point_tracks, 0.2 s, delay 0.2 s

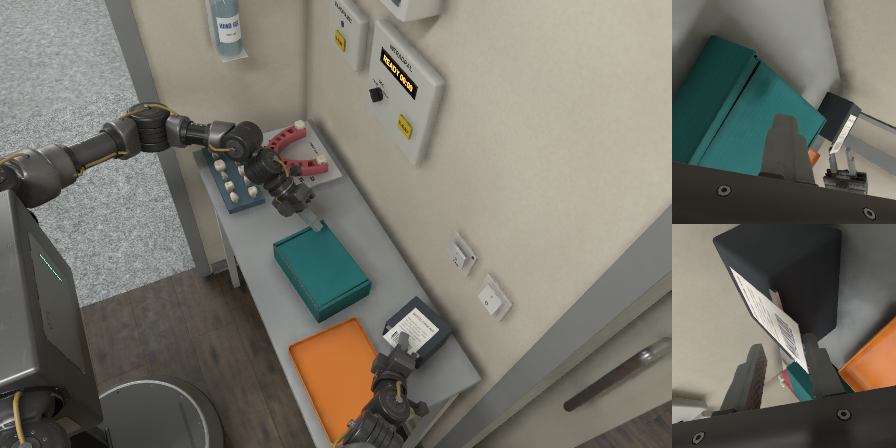R 144 273 1094, 24 -41 88, -42 77 47, 34. L -50 6 1254, 62 70 36, 63 -17 -76, 0. Base. Camera 1122, 5 -59 -80
0: (390.8, 379.5, 0.989)
1: (403.9, 334.9, 1.081)
2: (392.4, 350.6, 1.107)
10: (285.8, 191.7, 1.211)
11: (318.1, 224.5, 1.246)
12: (313.6, 225.7, 1.261)
base: (0.000, 0.000, 0.000)

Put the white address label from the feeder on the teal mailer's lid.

0: (390.8, 379.5, 0.989)
1: (400.5, 339.7, 1.089)
2: (395.9, 345.9, 1.099)
10: (285.8, 191.7, 1.211)
11: (318.2, 224.5, 1.246)
12: (313.6, 225.8, 1.261)
